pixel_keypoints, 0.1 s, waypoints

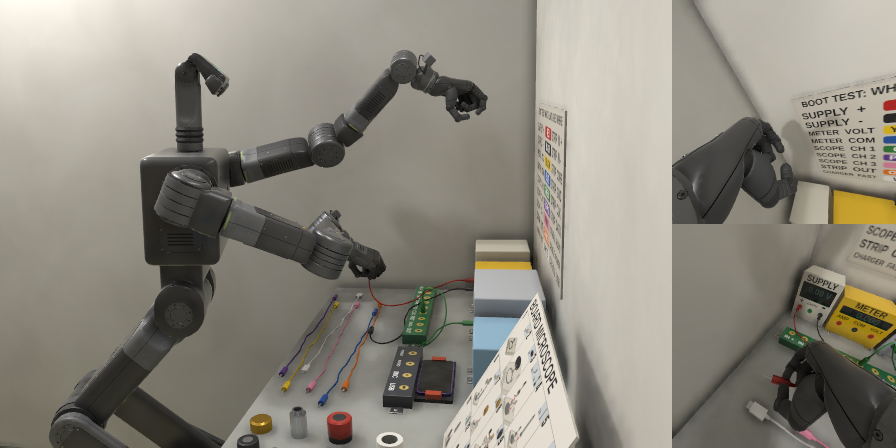R 96 157 1766, 11 82 57, 99 -4 -13, 0, tips 18 36 105, 18 58 107, 7 45 62, -10 43 56, -22 42 51. L 350 -267 1555, 44 90 1, -87 43 -24, 8, tips 18 -30 106, 18 -64 108, 6 -43 74, -10 -40 66, -22 -39 59. Base. Camera 1339, -5 -98 -21

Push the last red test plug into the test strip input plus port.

R531517507536572497539570499t500506497i501494497m500499501r500500500l500500500 L615279500630346500642339501t500500500i499499499m500500500r500500499l500500500 B500500500
